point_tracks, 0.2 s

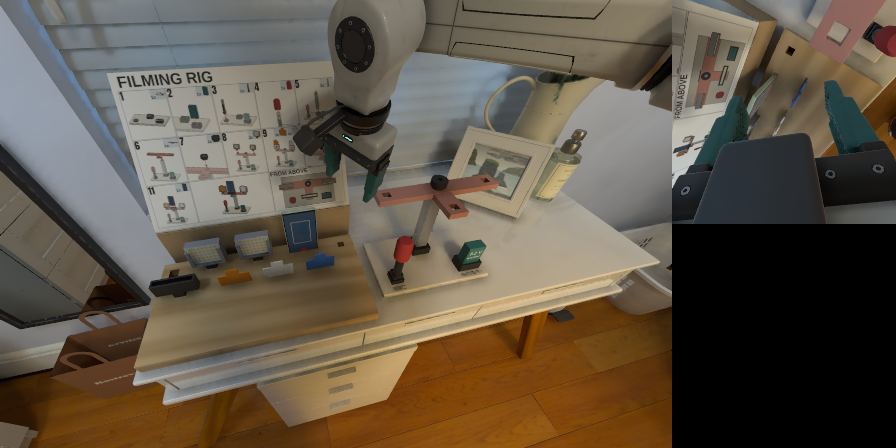R 26 -77 450, -5 51 86, 76 58 -30, 73. Base. Head 4 44. Camera 1254, 0 -72 -70
0: (359.4, 120.5, 0.347)
1: (330.1, 165.3, 0.464)
2: (371.5, 193.5, 0.436)
base: (0.000, 0.000, 0.000)
head: (0.067, 0.772)

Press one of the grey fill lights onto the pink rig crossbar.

0: (331.7, 135.1, 0.347)
1: (305.7, 174.6, 0.463)
2: (351.5, 200.3, 0.444)
head: (0.068, 0.772)
